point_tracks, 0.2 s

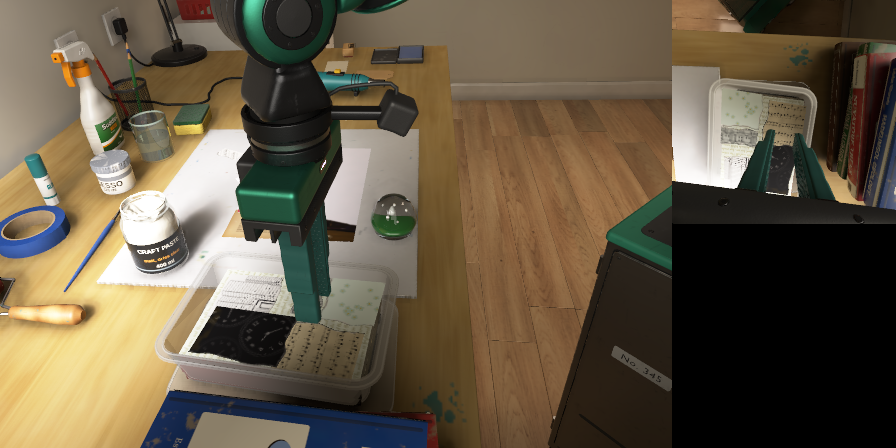R -23 72 503, 7 80 59, -25 59 -77, 26. Camera 484, -7 -80 -59
0: (297.9, 194.6, 0.432)
1: (318.2, 280.0, 0.521)
2: (305.2, 312.5, 0.485)

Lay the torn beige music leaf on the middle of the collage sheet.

0: (299.1, 204.2, 0.437)
1: (319.0, 287.1, 0.526)
2: (306.1, 319.8, 0.491)
